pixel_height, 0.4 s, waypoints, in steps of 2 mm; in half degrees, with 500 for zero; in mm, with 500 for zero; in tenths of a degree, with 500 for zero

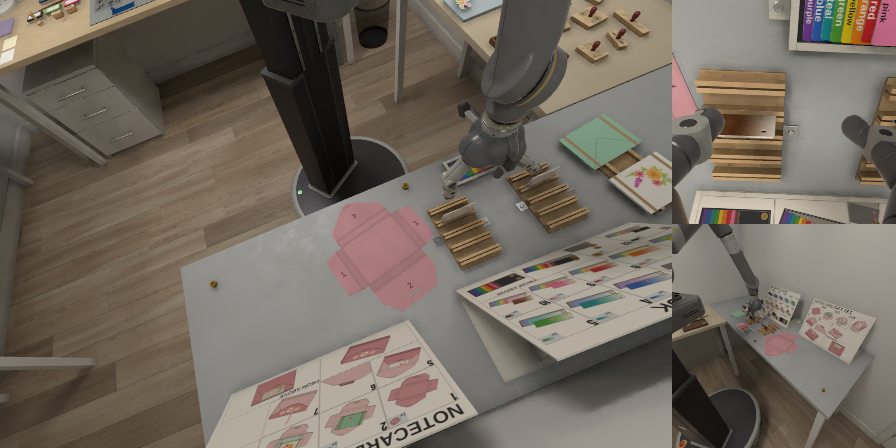R 218 618 368, 2 100 -3, 94 0 35, 96, tips 0 -61 176, 30 120 161, 0 58 178, -30 122 159. Base. Camera 1516, -14 90 41, 99 16 0

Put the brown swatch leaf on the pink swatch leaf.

R462193454474499491501t500500500i500506495m500500500r500504497 B500500500
